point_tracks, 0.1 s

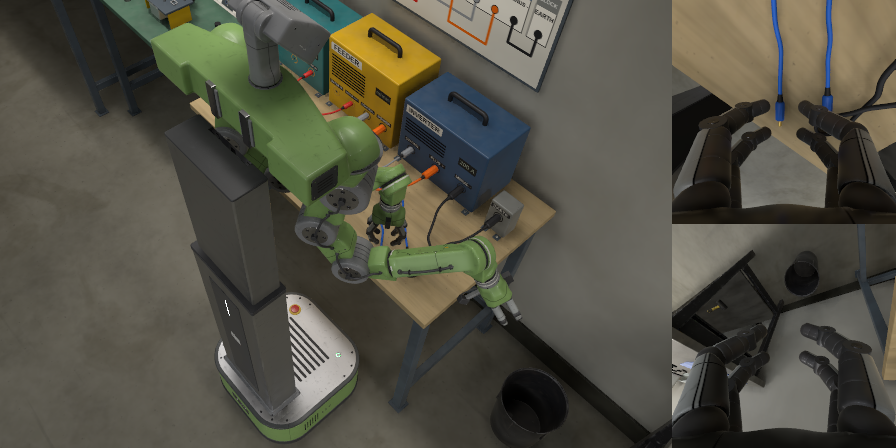R 440 224 1536, 47 60 65, -22 -63 75, 36, tips 18 -26 147, 18 26 146, -18 26 146, -18 -26 146. L 145 37 1748, -2 60 80, 99 12 -6, 30, tips 18 23 147, 18 -23 146, -18 -23 147, -18 24 146. Base. Camera 2337, 1 -59 -81
0: (490.8, 284.7, 1.459)
1: (509.5, 317.6, 1.515)
2: (500.1, 301.5, 1.557)
3: (0.018, -0.026, 0.147)
4: (0.018, 0.026, 0.146)
5: (-0.018, 0.026, 0.146)
6: (-0.018, -0.026, 0.146)
10: (388.1, 210.5, 1.652)
11: (392.8, 236.6, 1.747)
12: (375.8, 234.6, 1.750)
13: (0.018, 0.023, 0.147)
14: (0.018, -0.023, 0.146)
15: (-0.018, -0.023, 0.147)
16: (-0.018, 0.024, 0.146)
base: (0.000, 0.000, 0.000)

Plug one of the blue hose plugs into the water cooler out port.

0: (491.0, 284.9, 1.459)
1: (509.6, 317.8, 1.515)
2: (500.2, 301.7, 1.557)
3: (0.018, -0.027, 0.146)
4: (0.018, 0.027, 0.146)
10: (387.5, 211.6, 1.657)
11: (392.4, 237.6, 1.752)
12: (375.3, 235.6, 1.755)
14: (0.018, -0.024, 0.146)
